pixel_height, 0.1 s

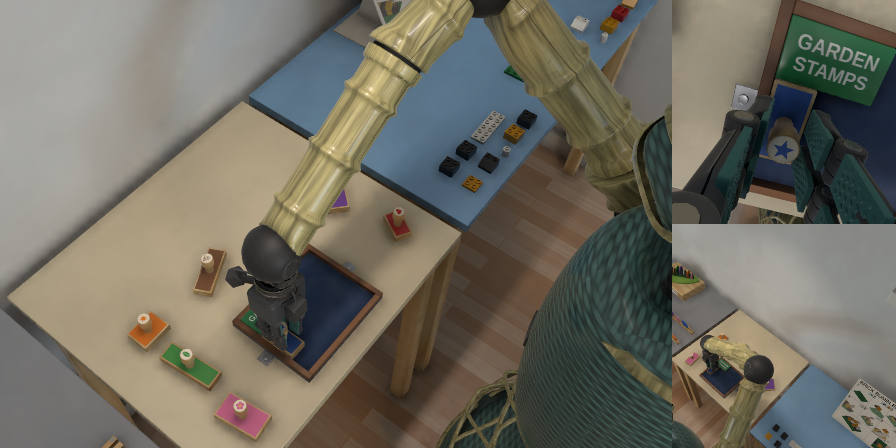R -87 1111 573, 0 100 -1, 62 0 79, 27. Camera 1170, 0 81 58, 100 0 0

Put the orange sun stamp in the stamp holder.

R280325068500500500500
